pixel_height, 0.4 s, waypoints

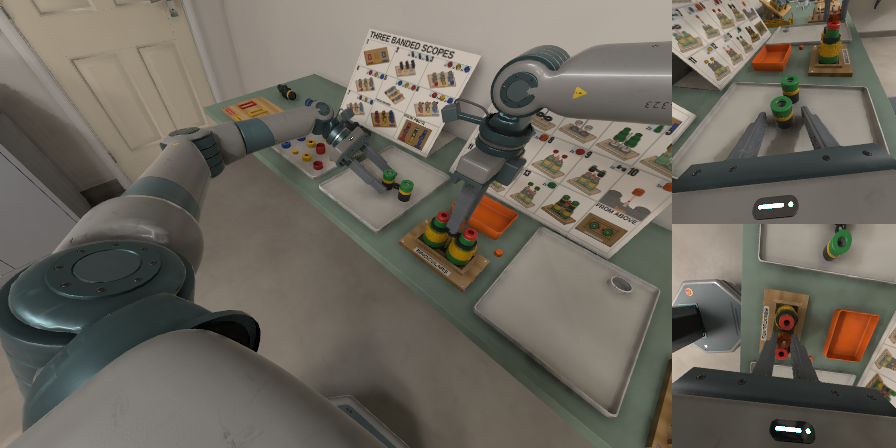R 246 387 358, 0 100 0, 75 0 66, 24. L 143 474 589, 74 50 -45, -52 0 -86, 64. Base. Camera 496, 0 74 67, 100 0 0

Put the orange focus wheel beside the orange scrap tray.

R464192160500500500476 L391164089 B500500500
